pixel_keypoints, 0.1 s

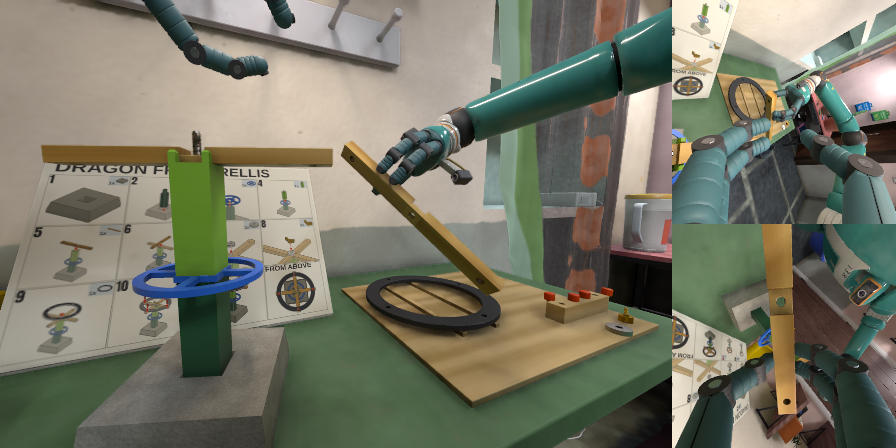R 71 -63 353, -69 50 -52, 26 -50 -83, 17, tips 0 -17 145, 12 17 146, -12 17 147. L -70 -179 240, 70 35 62, 60 -77 -23, 32, tips 0 27 145, 12 -22 146, -12 -22 146. Base. Head -40 6. Camera 230, 0 -99 -10

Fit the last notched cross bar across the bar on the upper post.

R581380517533413483539395523t500522490i500483493m500482493 L270085502444181498412264504t500502501i500496501m500496501 B500500500
